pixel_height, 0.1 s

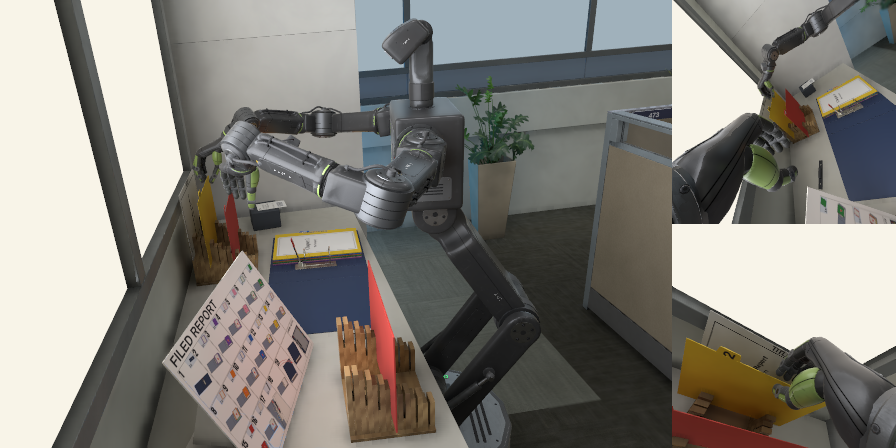R -438 461 1561, -21 98 -7, -98 -21 -1, 11, tips 15 34 125, 21 60 125, 4 60 125, -12 61 122, -27 63 109. L -225 383 1118, -8 97 24, 29 25 -92, 29, tips 15 -25 124, 21 -69 125, 4 -69 125, -12 -70 122, -27 -72 109. Base. Camera 775, -3 38 92, 100 7 0

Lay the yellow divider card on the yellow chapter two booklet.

R199177321506490508499m500500500l500500500 L249197392500500500499t500500500i500501500m500500500r500499500l500500500 B500500500
